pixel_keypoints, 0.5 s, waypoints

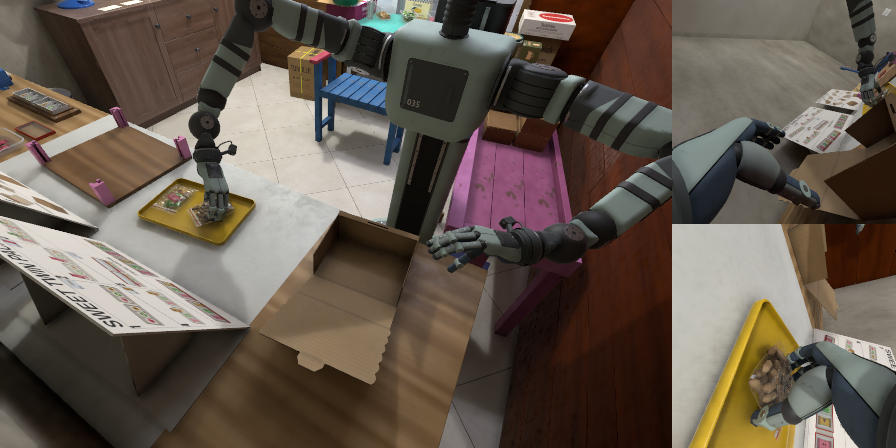R -308 -37 798, -36 81 46, 62 57 -53, 66, tips 13 -2 104, 16 76 105, 3 77 105, -11 70 102. L 190 58 560, -80 47 37, 59 50 63, 80, tips 12 7 104, 18 -86 105, 3 -85 105, -10 -86 103. Base. Camera 1380, 3 -69 -73

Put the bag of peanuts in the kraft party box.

R386414504371466499382489512t500512501i501497500m500497500r500501500 L674500500615564497595529503t500500500m500500500r500500500 B500500500
